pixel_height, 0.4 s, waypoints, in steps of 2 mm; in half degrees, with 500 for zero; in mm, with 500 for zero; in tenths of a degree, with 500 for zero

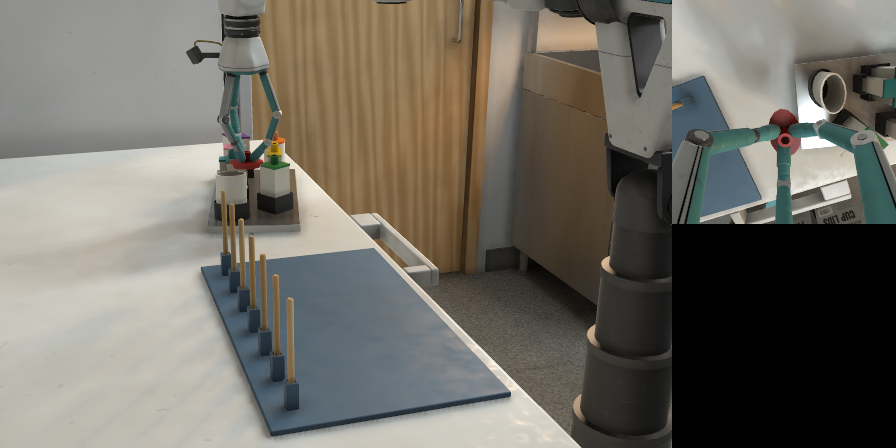R -154 408 1479, 0 100 0, 53 0 85, 11, tips 0 -11 199, 11 6 199, -11 6 199. Base. Camera 1425, 0 34 94, 100 0 0

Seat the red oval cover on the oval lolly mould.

R230152500500508500489t500505498i492495497m507496498 B500500500
